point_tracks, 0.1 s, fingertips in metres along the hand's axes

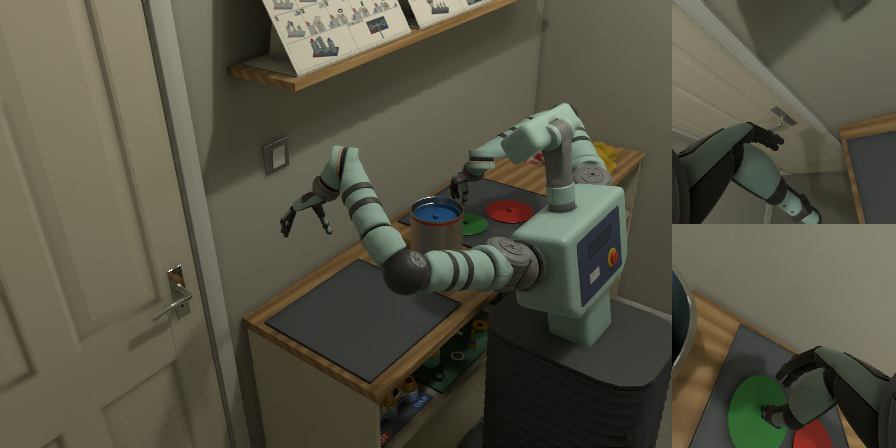R 393 -80 2144, 6 86 51, -35 -46 82, 34, tips 13 16 104, 20 63 105, 5 63 105. L -66 16 1580, 6 86 50, 99 -1 -11, 81, tips 13 10 103, 18 -89 104, 3 -90 105. Base. Camera 1168, -6 -86 -50
0: (459.8, 163.8, 2.084)
1: (463.1, 201.6, 2.122)
2: (454.5, 194.4, 2.167)
3 thumb: (0.013, 0.016, 0.104)
4 index: (0.020, 0.063, 0.105)
5 middle: (0.005, 0.063, 0.105)
10: (302.1, 184.2, 1.520)
11: (327.9, 229.6, 1.575)
12: (285.4, 230.0, 1.586)
13 thumb: (0.013, 0.010, 0.103)
14 index: (0.018, -0.089, 0.104)
15 middle: (0.003, -0.090, 0.105)
base: (0.000, 0.000, 0.000)

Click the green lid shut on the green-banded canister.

0: (463.6, 170.7, 2.126)
1: (466.7, 207.7, 2.165)
2: (457.8, 200.6, 2.209)
10: (302.1, 184.1, 1.520)
11: (327.9, 229.7, 1.575)
12: (285.4, 230.0, 1.585)
